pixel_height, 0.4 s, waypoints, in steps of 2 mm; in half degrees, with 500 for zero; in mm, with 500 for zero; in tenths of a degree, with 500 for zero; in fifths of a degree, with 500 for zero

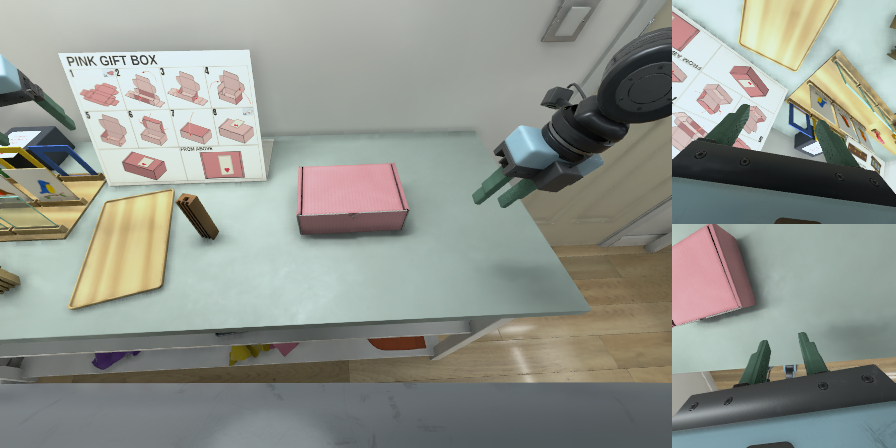R 264 314 292, -21 97 13, 98 21 3, 40. L -550 265 415, -16 94 30, -88 1 -48, 91. Base. Head 0 53. Camera 1286, 0 80 60, 100 0 0

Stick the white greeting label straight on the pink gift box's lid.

R492197486 L033129510 B486548480
